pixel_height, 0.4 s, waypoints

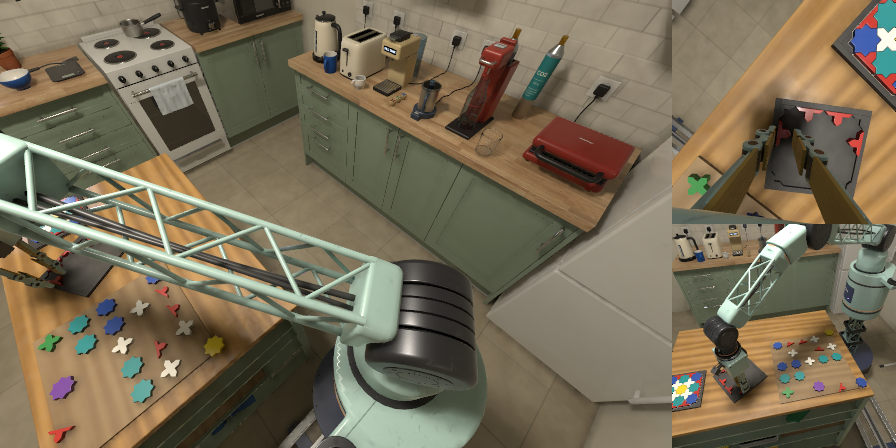R -900 772 355, 0 100 1, 23 -1 97, 34. Base. Camera 821, 0 81 58, 100 0 0

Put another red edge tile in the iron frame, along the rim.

R039316075499481500502
